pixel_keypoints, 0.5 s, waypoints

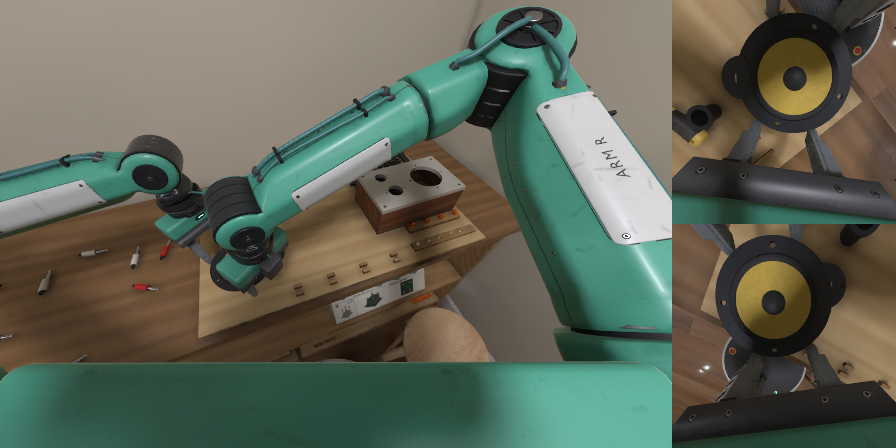R -144 107 451, -11 58 81, 53 -65 54, 57. L -256 51 494, 11 68 72, -53 65 -54, 57. Base. Head 0 50. Camera 539, 0 -63 -77

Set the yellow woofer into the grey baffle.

R475476586464549568478510563 L400445531416524528432490526 B500500500
